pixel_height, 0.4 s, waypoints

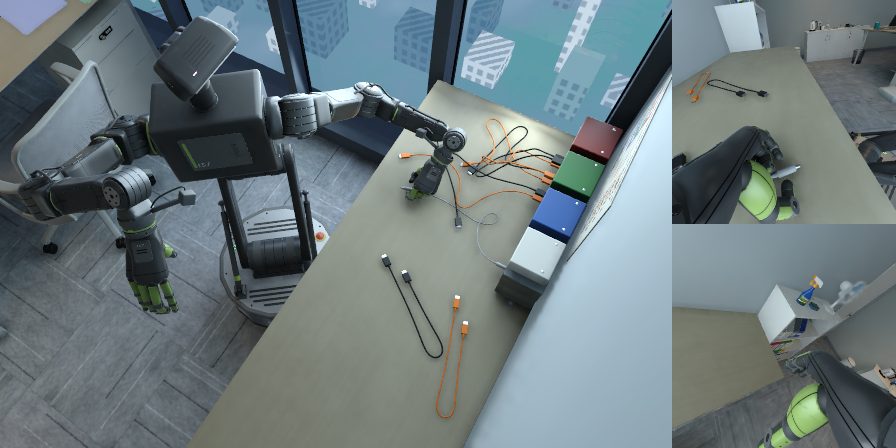R -413 1001 383, 0 100 0, 10 0 -99, 96, tips 15 -12 123, 21 106 124, 4 106 125, -13 107 122, -28 104 102. L 109 1519 871, -48 87 15, 29 -1 96, 17, tips 17 -24 106, 17 -70 108, 6 -44 74, -10 -40 66, -21 -39 59. Base. Camera 1526, -7 89 44, 100 8 0

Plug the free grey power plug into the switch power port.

R171279525 L407189000500500500501t500500500i500500500m500500500r500500500l500500500
